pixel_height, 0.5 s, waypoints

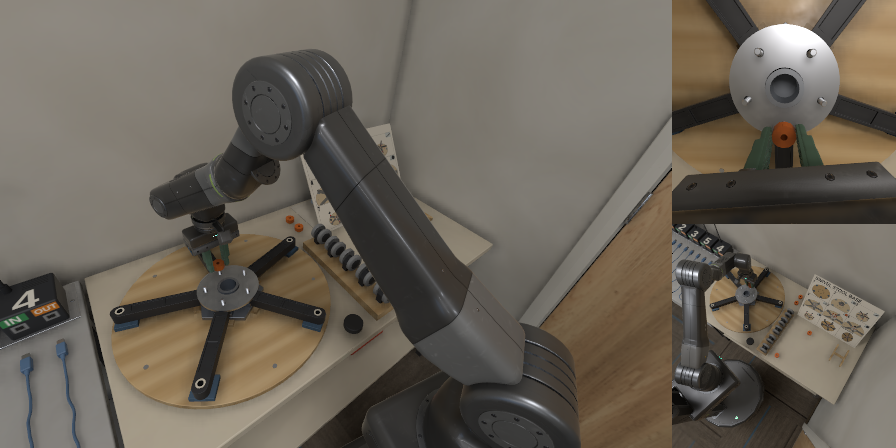R -246 562 542, 0 100 0, -71 0 -70, 29. Base. Camera 641, 5 61 79, 100 -9 0

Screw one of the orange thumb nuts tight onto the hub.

R218266066500534500486 B500500500
